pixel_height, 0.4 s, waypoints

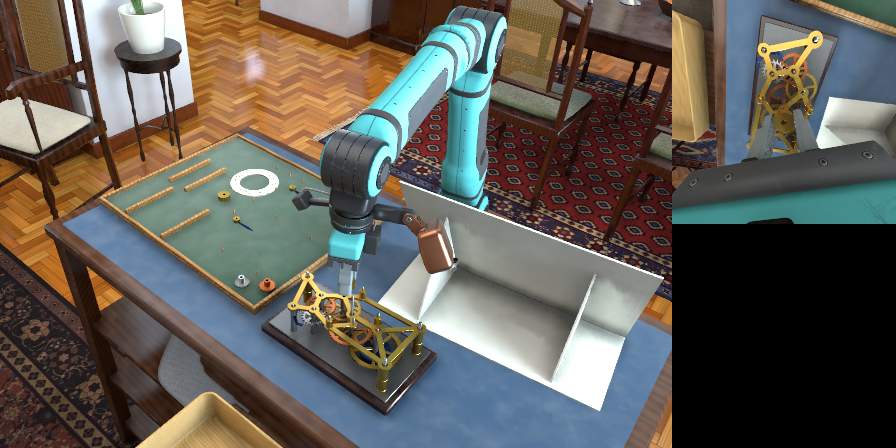R 40 667 711, -1 100 0, 23 1 97, 27. Base. Camera 820, 2 61 79, 100 -3 0

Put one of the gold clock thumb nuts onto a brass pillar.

R380326148501452499474 B500500500
